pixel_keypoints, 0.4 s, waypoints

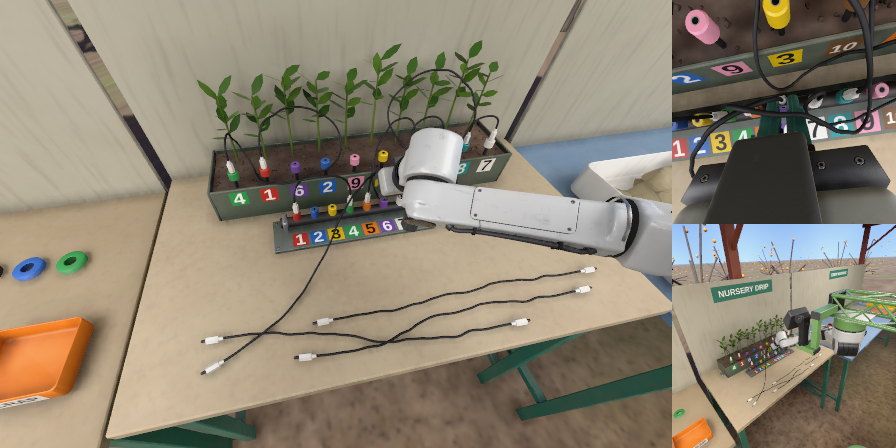R 120 -75 643, -11 10 99, 98 -15 12, 11. Base. Head -12 50. Camera 536, 0 -64 -77

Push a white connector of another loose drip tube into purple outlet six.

R569431495547452497555450495 B500500500 E501500
